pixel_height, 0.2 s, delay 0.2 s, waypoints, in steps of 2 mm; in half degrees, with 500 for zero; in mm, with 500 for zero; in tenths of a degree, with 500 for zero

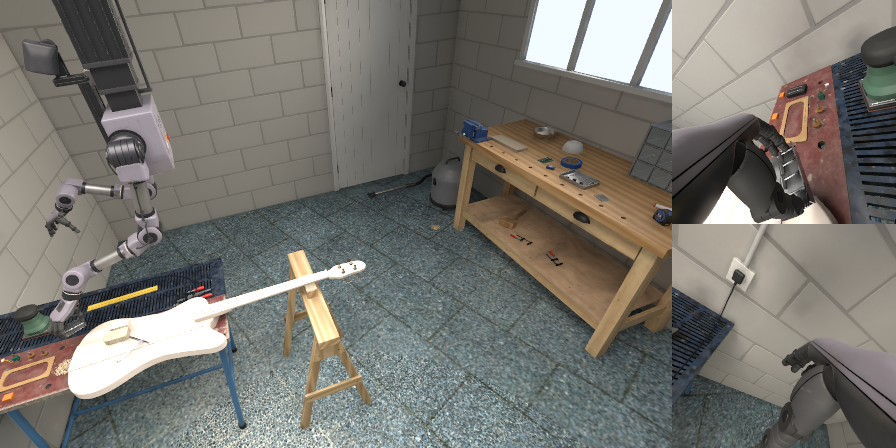R -1375 915 1331, -3 100 8, -100 -3 -9, 96, tips 15 -12 123, 26 105 124, 5 106 125, -16 106 122, -40 102 103. L -1162 1087 907, 0 100 0, 61 0 79, 62, tips 13 -10 124, 24 -84 126, 5 -89 126, -14 -79 122, -35 -80 109. Base. Camera 1953, -4 59 81, 100 7 0

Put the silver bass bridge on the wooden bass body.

R064231519500499500500t500500500i500500500r500500500 L073329434500466499486t505463491i498522497m500513498r500500500l500500500 B500500500
